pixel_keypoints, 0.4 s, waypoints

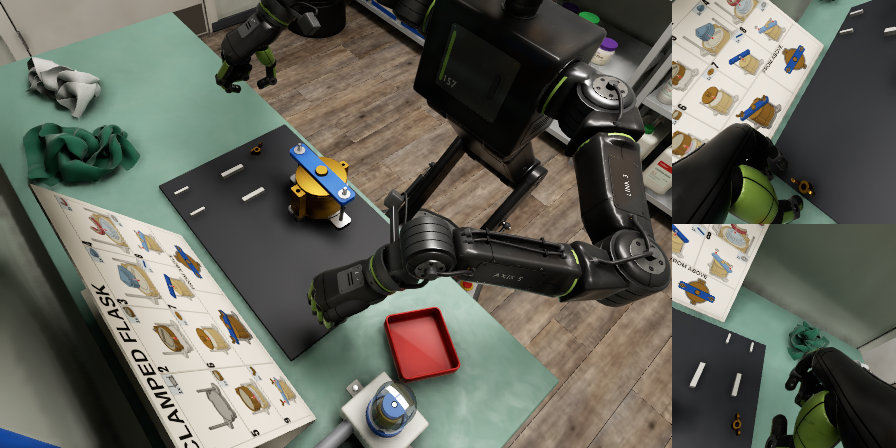R -165 -253 823, -8 58 81, -93 26 -28, 18, tips 17 24 107, 17 69 107, 6 44 74, -10 40 66, -21 39 60. L -2 136 708, -7 58 82, 99 -6 12, 20, tips 15 -22 124, 15 -71 126, 6 -43 74, -10 -40 66, -21 -39 60. Base. Camera 1618, 7 -57 -82

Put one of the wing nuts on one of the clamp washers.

R407212500424298501401303499t500500500m501500500r500499500l500500500 L502590550510635544484639543t500500500i500500500m500500499r500500500l500500500 B500500500
